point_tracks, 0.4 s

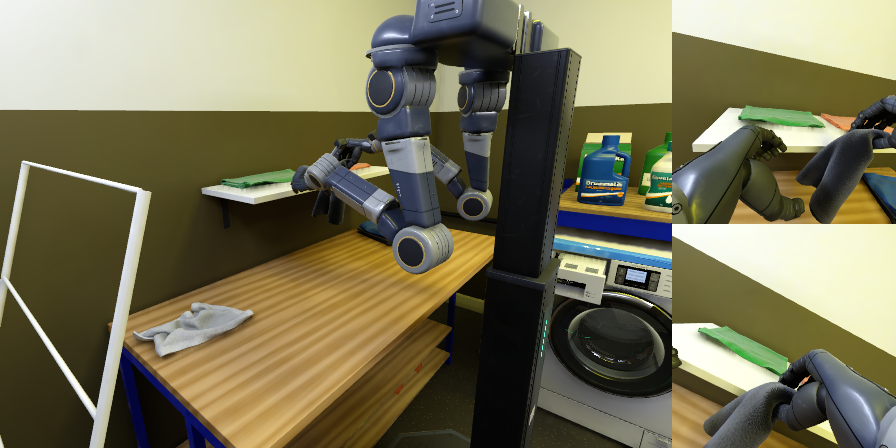R 17 -197 1215, -53 74 42, -63 -67 40, 15, tips 15 30 125, 21 60 126, 4 61 126, -13 55 122, -28 56 109. L -59 -111 1081, 25 35 90, 82 41 -39, 69, tips 15 -5 124, 21 -88 125, 4 -88 125, -12 -89 122, -27 -91 108. Base. Camera 1354, -3 -96 -28
0: (359.4, 135.8, 1.165)
1: (343.1, 168.4, 1.208)
2: (336.6, 162.2, 1.222)
3: (0.015, 0.030, 0.125)
4: (0.021, 0.060, 0.126)
5: (0.004, 0.061, 0.126)
6: (-0.013, 0.055, 0.122)
7: (-0.028, 0.056, 0.109)
10: (302.4, 167.0, 0.973)
11: (327.5, 192.1, 1.063)
12: (304.1, 181.2, 1.098)
13: (0.015, -0.005, 0.124)
14: (0.021, -0.088, 0.125)
15: (0.004, -0.088, 0.125)
16: (-0.012, -0.089, 0.122)
17: (-0.027, -0.091, 0.108)
base: (0.000, 0.000, 0.000)

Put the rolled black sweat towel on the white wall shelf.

0: (359.4, 135.7, 1.165)
1: (341.7, 167.0, 1.211)
2: (338.0, 163.5, 1.219)
3: (0.015, 0.034, 0.124)
4: (0.021, 0.057, 0.125)
5: (0.004, 0.060, 0.125)
10: (297.4, 183.0, 0.977)
11: (328.4, 198.1, 1.067)
12: (304.5, 189.7, 1.105)
16: (-0.012, -0.088, 0.122)
17: (-0.027, -0.092, 0.108)
